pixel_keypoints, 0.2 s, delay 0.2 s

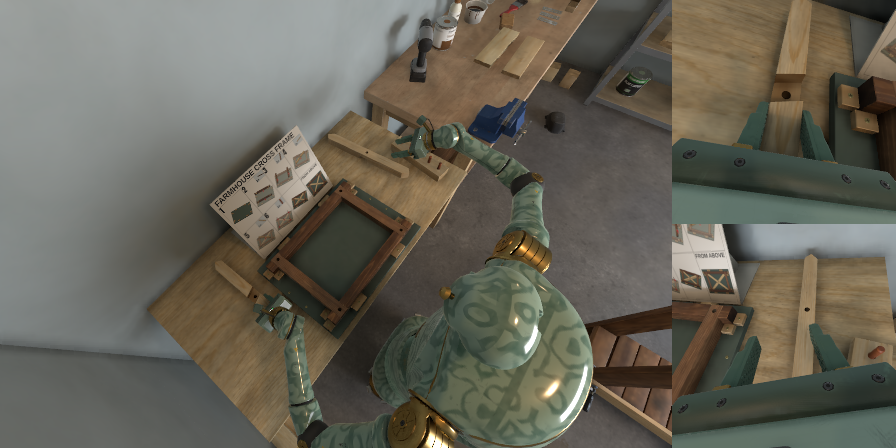R 235 -291 1153, -75 4 66, 31 -86 41, 60. L -257 273 1041, -60 -14 79, 61 -72 33, 38. Base. Camera 1912, -5 -45 -89

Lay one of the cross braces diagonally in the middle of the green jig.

R589376500 L438631429426601435417619438 B500500500
